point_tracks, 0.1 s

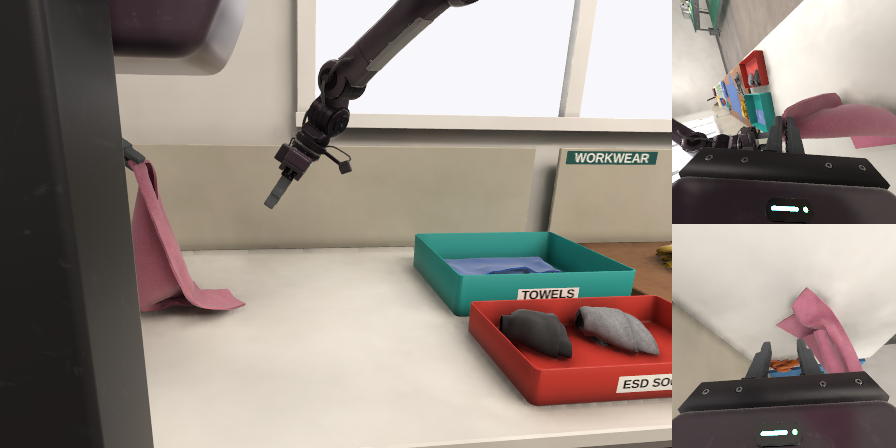R -133 -51 905, -57 79 22, -4 24 -97, 36. L -337 -106 715, 79 60 11, -59 71 37, 4. Base. Camera 1210, 2 -97 -25
0: (303.5, 151.5, 0.878)
1: (274.3, 196.4, 0.932)
2: (269.5, 201.3, 0.877)
10: (71.2, 114.2, 0.703)
11: (129.9, 165.1, 0.720)
12: (136.0, 153.9, 0.711)
base: (0.000, 0.000, 0.000)

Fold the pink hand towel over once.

0: (300.8, 149.7, 0.870)
1: (276.4, 197.4, 0.927)
2: (270.8, 202.6, 0.873)
10: (61.7, 127.1, 0.684)
11: (120.0, 180.3, 0.698)
12: (125.4, 171.2, 0.690)
